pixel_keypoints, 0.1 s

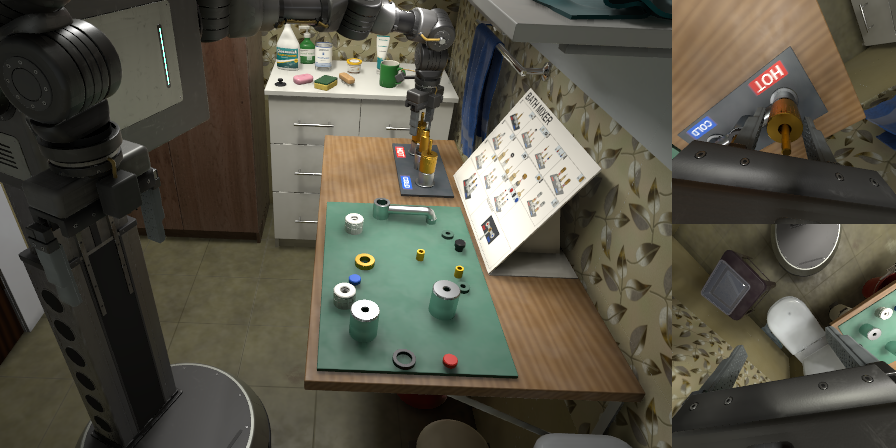R -241 39 538, -4 82 58, 44 -50 74, 110. L 246 -280 1433, -3 81 58, 75 -36 55, 51. Base. Camera 1561, 4 -82 -58

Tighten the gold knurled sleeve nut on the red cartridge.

R253407500 L588296500585349505581363494 B500500500
